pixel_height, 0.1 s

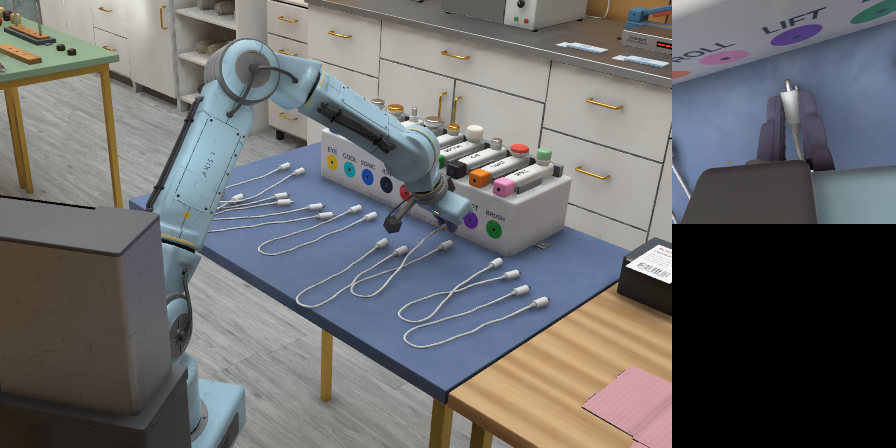R 220 655 1358, 41 84 35, 64 1 -77, 12. Camera 706, 1 44 90, 100 -2 0

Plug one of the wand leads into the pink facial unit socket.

R435212055500495499488
